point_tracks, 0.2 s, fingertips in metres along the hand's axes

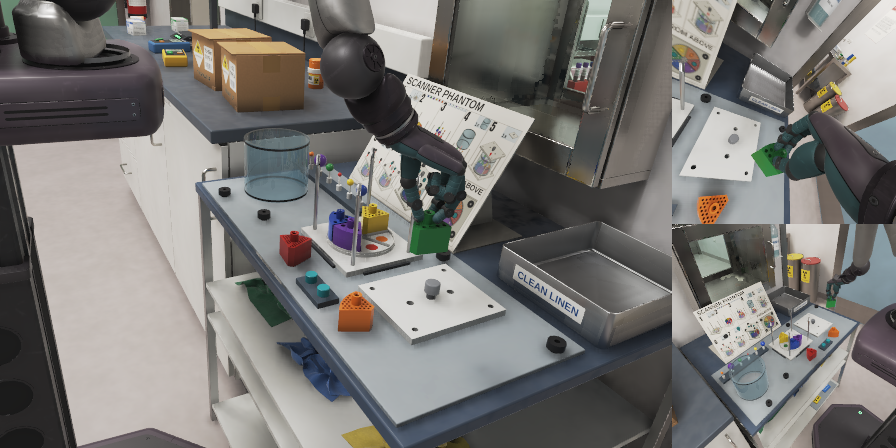R 129 -17 780, 0 89 45, 98 -8 16, 7, tips 16 35 125, 24 56 125, 6 58 126, -10 41 57, -22 41 51. Base. Camera 1317, 6 -89 -44
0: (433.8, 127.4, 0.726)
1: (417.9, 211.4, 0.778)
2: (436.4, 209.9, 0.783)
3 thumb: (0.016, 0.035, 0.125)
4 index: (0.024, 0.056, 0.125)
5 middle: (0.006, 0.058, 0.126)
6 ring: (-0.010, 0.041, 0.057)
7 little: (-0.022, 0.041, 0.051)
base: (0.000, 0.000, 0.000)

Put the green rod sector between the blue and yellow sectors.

0: (415.8, 105.2, 0.775)
1: (404.0, 185.4, 0.828)
2: (416.0, 183.6, 0.834)
3 thumb: (0.016, 0.047, 0.121)
4 index: (0.023, 0.050, 0.124)
5 middle: (0.006, 0.051, 0.123)
6 ring: (-0.010, 0.041, 0.056)
7 little: (-0.021, 0.041, 0.051)
